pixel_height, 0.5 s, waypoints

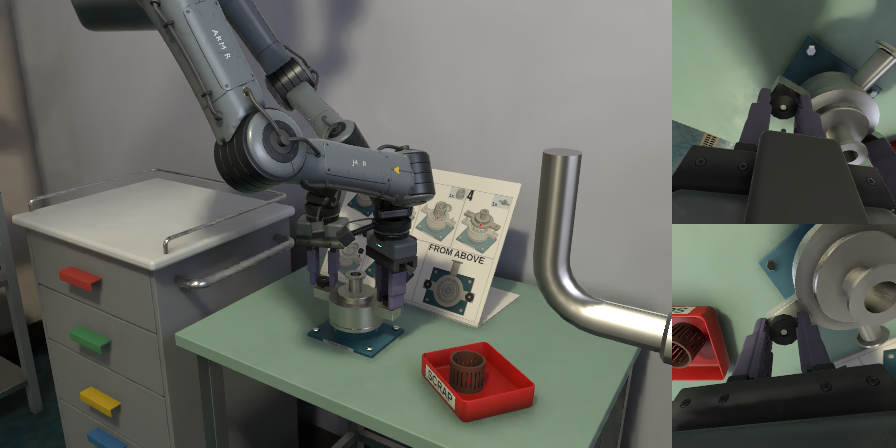R 92 494 1025, 0 100 0, -48 0 88, 29. L -31 492 1114, 0 100 0, 97 0 -26, 28. Base. Camera 593, 0 32 95, 100 1 0

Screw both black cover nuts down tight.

R389297099500475499515 L323277102500474500515 B500500500
